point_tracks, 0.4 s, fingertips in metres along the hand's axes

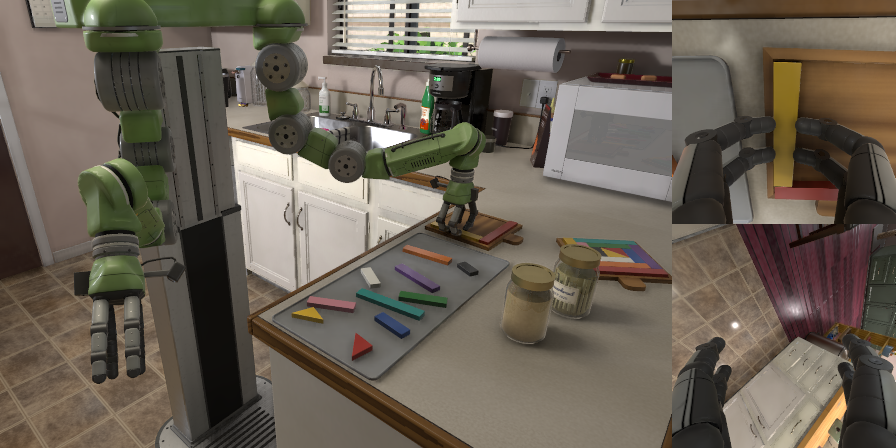R -285 192 621, 15 96 -23, 33 -27 -91, 126, tips 18 -74 147, 18 74 147, -18 74 147, -18 -74 147. L 329 21 1281, 0 92 40, 70 -29 66, 18, tips 18 18 130, 18 -16 131, -18 -16 131, -18 18 131. Base. Camera 1517, 0 -91 -41
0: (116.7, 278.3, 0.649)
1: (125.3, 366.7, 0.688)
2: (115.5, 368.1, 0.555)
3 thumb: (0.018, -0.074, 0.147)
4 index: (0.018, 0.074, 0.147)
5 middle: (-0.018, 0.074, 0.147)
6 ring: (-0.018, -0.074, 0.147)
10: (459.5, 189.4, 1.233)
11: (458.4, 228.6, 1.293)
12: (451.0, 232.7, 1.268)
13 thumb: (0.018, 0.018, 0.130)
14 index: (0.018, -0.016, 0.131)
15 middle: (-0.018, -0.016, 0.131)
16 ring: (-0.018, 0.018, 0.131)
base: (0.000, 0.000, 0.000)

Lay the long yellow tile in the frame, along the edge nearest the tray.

0: (116.5, 278.5, 0.648)
1: (125.3, 366.8, 0.688)
2: (115.4, 368.4, 0.555)
10: (459.4, 187.7, 1.230)
11: (459.2, 226.6, 1.294)
12: (450.1, 231.7, 1.262)
13 thumb: (0.018, 0.023, 0.130)
14 index: (0.018, -0.022, 0.131)
15 middle: (-0.018, -0.022, 0.131)
16 ring: (-0.018, 0.023, 0.131)
